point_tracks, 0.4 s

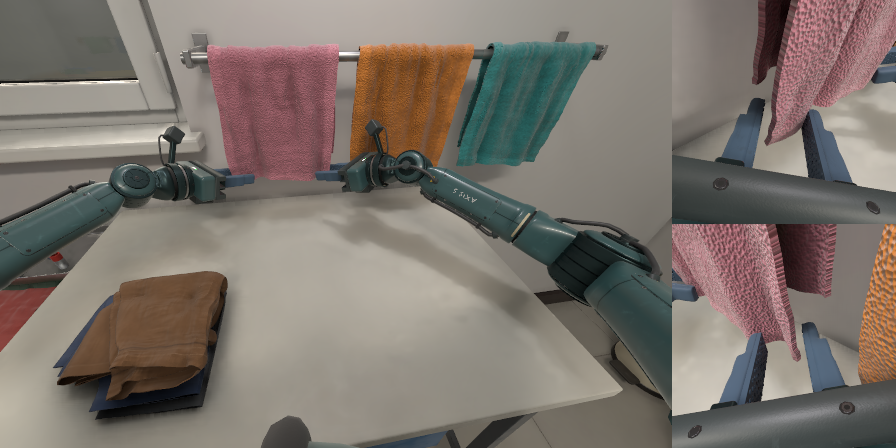R -24 -122 623, -82 -8 56, 52 -52 68, 31. L -210 -109 600, 62 -22 75, 76 40 -52, 34. Base. Camera 1188, 0 -80 -60
0: (370.8, 169.6, 0.555)
1: (318.8, 175.6, 0.605)
2: (330.7, 167.1, 0.640)
10: (186.7, 180.1, 0.510)
11: (249.1, 178.7, 0.586)
12: (235.4, 171.5, 0.613)
base: (0.000, 0.000, 0.000)

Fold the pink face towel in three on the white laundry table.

0: (370.8, 169.6, 0.555)
1: (320.0, 174.7, 0.608)
2: (329.6, 167.9, 0.636)
10: (186.6, 180.1, 0.510)
11: (247.5, 177.9, 0.589)
12: (236.7, 172.2, 0.610)
